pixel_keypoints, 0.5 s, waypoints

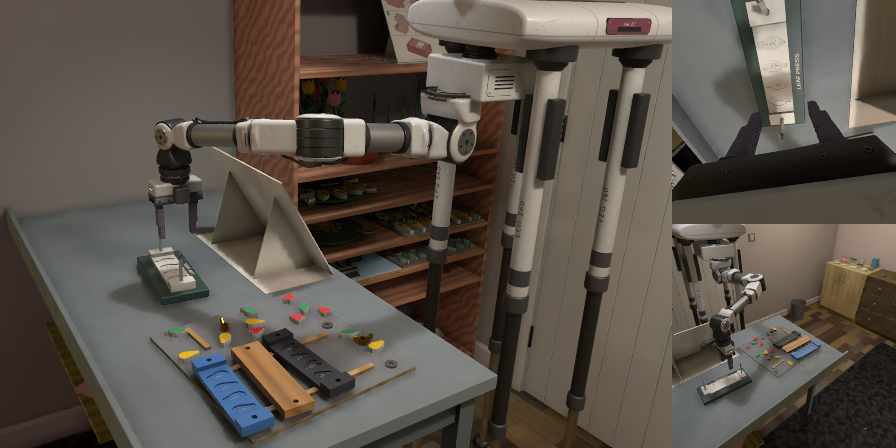R -364 14 1466, -4 94 35, 82 -16 54, 63. Base. Camera 677, 3 -94 -35

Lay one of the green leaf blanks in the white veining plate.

R372447449365529454384521447 B500500500
